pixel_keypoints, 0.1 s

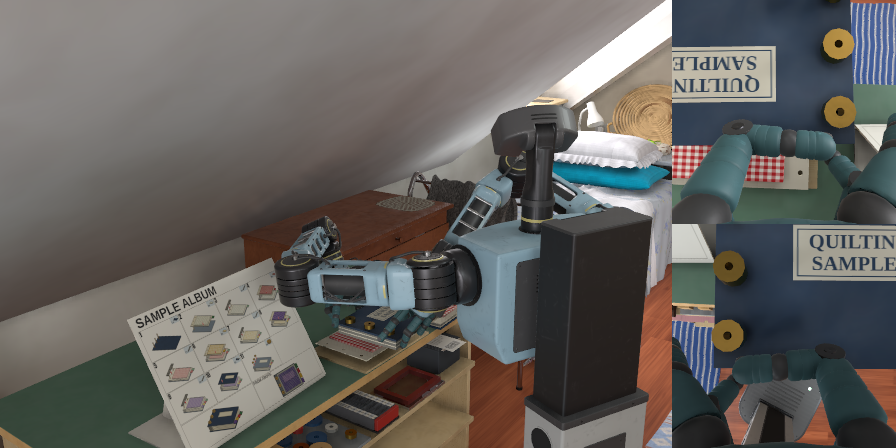R 163 248 1736, -34 78 52, 58 -26 77, 55, tips 18 -92 115, 19 -21 85, -19 38 131, -19 -38 130. L 46 225 1821, 39 92 -1, -61 25 -75, 55, tips 18 92 115, 19 21 85, -19 -38 131, -19 38 131. Base. Camera 850, -3 -96 -29

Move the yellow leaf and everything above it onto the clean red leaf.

R589602502560666504574650501t500500500i500500500m500500500r500501500 L500570499511646499529630498t500500500i500500500m500500500r499500500 B500500500
